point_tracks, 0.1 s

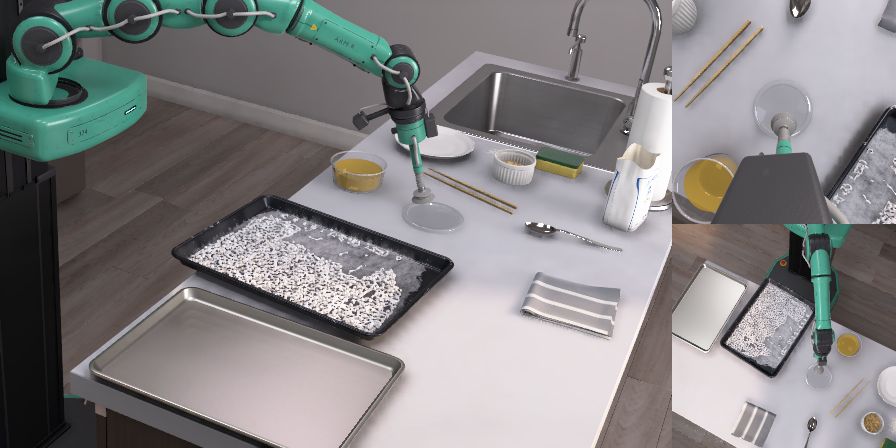R 167 -49 1927, 20 85 49, 11 48 -87, 40. Camera 886, 9 -88 -47
0: (412.3, 141.8, 1.868)
1: (419.5, 190.3, 1.953)
2: (425.2, 204.6, 1.901)

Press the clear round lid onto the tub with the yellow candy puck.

0: (411.8, 142.1, 1.868)
1: (419.2, 190.5, 1.953)
2: (424.9, 204.8, 1.901)
